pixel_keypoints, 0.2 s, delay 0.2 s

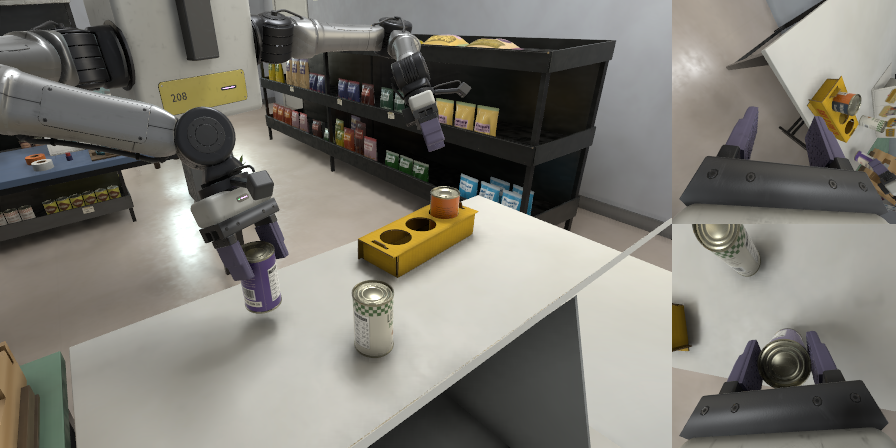R -105 49 573, 38 91 17, -63 39 -68, 53. L 226 -189 960, 30 95 -11, -25 -3 -97, 60. Base. Camera 411, -6 -88 -46

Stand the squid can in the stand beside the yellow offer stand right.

R432376549485476544460503553 L580304500
